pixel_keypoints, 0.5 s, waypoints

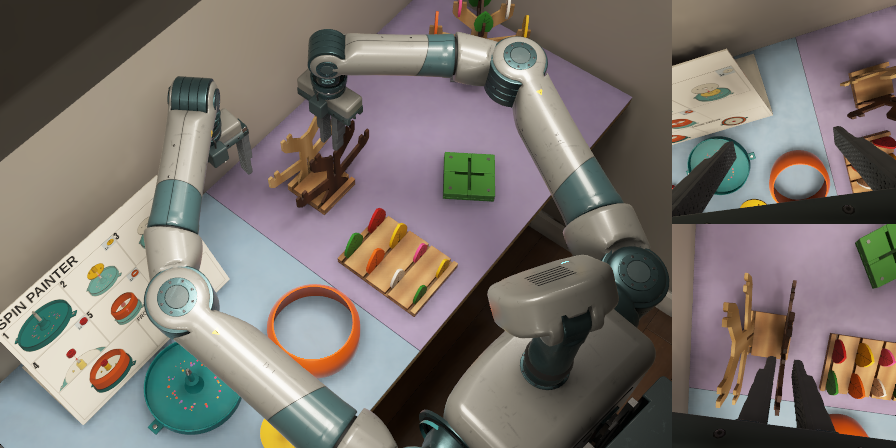R -9 -176 1759, 2 51 86, 77 54 -35, 22. L -223 -70 1598, 3 51 86, 75 -58 33, 128. Camera 1636, -3 -51 -86

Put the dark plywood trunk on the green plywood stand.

R494353538 L372388500
